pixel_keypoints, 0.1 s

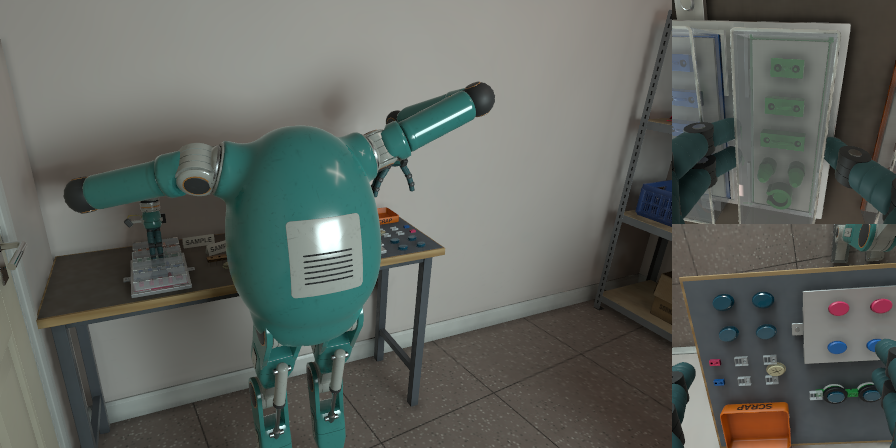R 198 -119 1635, -1 93 38, -93 14 -34, 126, tips 0 -75 146, 12 74 147, -12 74 147. L -591 99 1556, 5 97 23, -37 -20 91, 56, tips 0 35 144, 12 -38 146, -12 -38 146. Base. Camera 722, 1 -93 -38

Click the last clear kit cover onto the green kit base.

R557397500574444500537451500i500500500m500500500 L316491500321539503322549497t500502500i500498500m500498500 B500500500
